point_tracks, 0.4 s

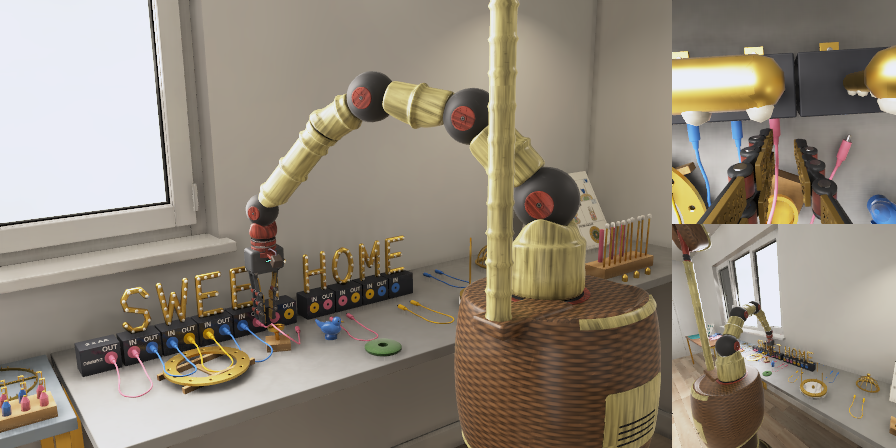R -183 232 1716, 1 96 27, 85 -14 50, 22. Base. Camera 671, -3 -97 -22
0: (263.5, 268.1, 1.684)
1: (257.9, 313.1, 1.706)
2: (272.3, 309.7, 1.727)
base: (0.000, 0.000, 0.000)

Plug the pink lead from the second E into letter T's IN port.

0: (286.8, 265.6, 1.689)
1: (280.7, 309.6, 1.717)
2: (296.3, 307.7, 1.727)
